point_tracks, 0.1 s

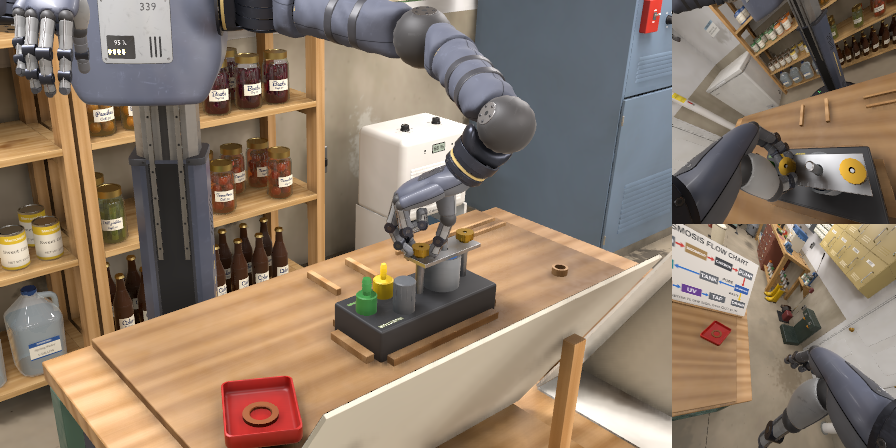R -340 -192 996, 0 92 40, 4 40 -92, 96, tips 15 -12 123, 21 106 124, 4 106 125, -13 107 122, -28 104 102. L 122 32 1102, -1 92 40, 93 15 -33, 18, tips 16 -30 124, 24 -63 126, 5 -63 125, -10 -43 56, -22 -42 51. Base. Camera 1445, 0 -92 -40
0: (58.1, -23.9, 0.948)
1: (82.7, 64.0, 1.049)
2: (58.1, 84.1, 0.943)
3: (0.015, -0.012, 0.123)
4: (0.021, 0.106, 0.124)
5: (0.004, 0.106, 0.125)
6: (-0.013, 0.107, 0.122)
7: (-0.028, 0.104, 0.102)
10: (424.9, 165.8, 1.054)
11: (433.4, 247.7, 1.096)
12: (407.8, 243.5, 1.108)
13: (0.016, -0.030, 0.124)
14: (0.024, -0.063, 0.126)
15: (0.005, -0.063, 0.125)
16: (-0.010, -0.043, 0.056)
17: (-0.022, -0.042, 0.051)
base: (0.000, 0.000, 0.000)

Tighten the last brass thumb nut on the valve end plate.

0: (57.3, -23.7, 0.948)
1: (82.0, 64.2, 1.049)
2: (57.4, 84.3, 0.943)
10: (425.1, 165.3, 1.054)
11: (429.1, 246.4, 1.098)
12: (412.3, 243.8, 1.105)
13: (0.017, -0.030, 0.124)
14: (0.024, -0.063, 0.127)
15: (0.005, -0.062, 0.125)
17: (-0.021, -0.041, 0.052)
